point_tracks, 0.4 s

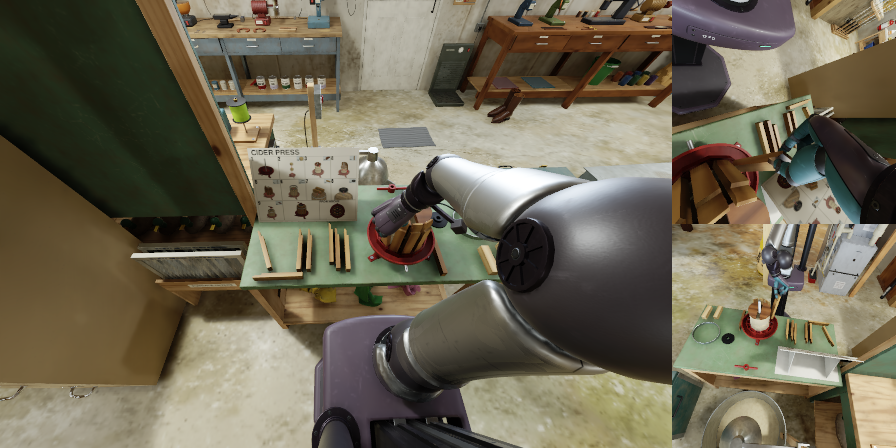R 144 14 635, 6 18 98, -83 56 -5, 0, tips 15 36 124, 16 55 125, 6 45 63, -10 43 56, -22 42 51. Base. Camera 772, 0 -59 -81
0: (394.2, 220.1, 0.517)
1: (388.6, 226.1, 0.635)
2: (382.9, 230.1, 0.634)
3: (0.015, 0.036, 0.124)
4: (0.016, 0.055, 0.125)
5: (0.006, 0.045, 0.063)
6: (-0.010, 0.043, 0.056)
7: (-0.022, 0.042, 0.051)
base: (0.000, 0.000, 0.000)

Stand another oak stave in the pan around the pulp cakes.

0: (398.8, 224.5, 0.527)
1: (390.7, 227.1, 0.647)
2: (385.1, 231.1, 0.646)
3: (0.016, 0.045, 0.122)
4: (0.017, 0.047, 0.122)
6: (-0.011, 0.042, 0.056)
7: (-0.021, 0.042, 0.050)
